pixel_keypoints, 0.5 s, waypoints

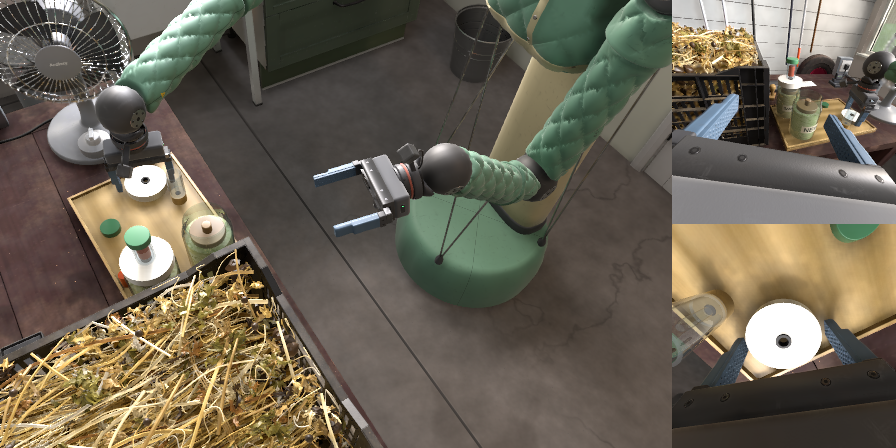R -410 -93 1200, -6 56 82, -95 21 -22, 98. L -9 -34 933, -95 29 -12, -30 -71 64, 110. Base. Camera 1771, 6 -56 -82

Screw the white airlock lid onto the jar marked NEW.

R297378502333430499288442504 L561438500 B500500500
